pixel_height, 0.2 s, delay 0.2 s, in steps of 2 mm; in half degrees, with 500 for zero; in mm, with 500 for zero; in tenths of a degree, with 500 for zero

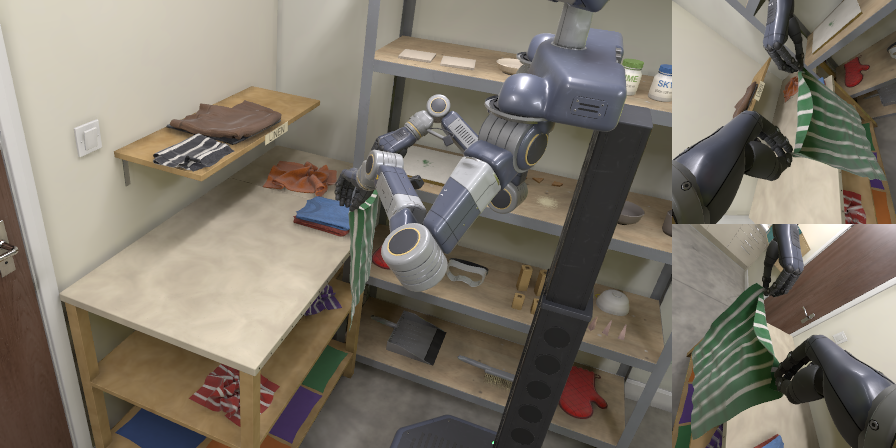R 179 681 1466, -30 95 8, -78 -20 -59, 0, tips 15 42 122, 21 50 125, 4 53 124, -13 48 122, -28 49 109. L 92 682 1263, -25 95 17, 9 19 -98, 0, tips 14 -41 122, 20 -54 125, 4 -53 124, -13 -49 122, -28 -51 109. Base. Camera 1837, 4 50 86, 100 -7 0

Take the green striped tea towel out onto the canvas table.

R381173578500500499500t501506498i499495498m500498499r500500500l500500500 L352205578500500499500t502494498i500506498m500500500r500500500l500500500 B500500500
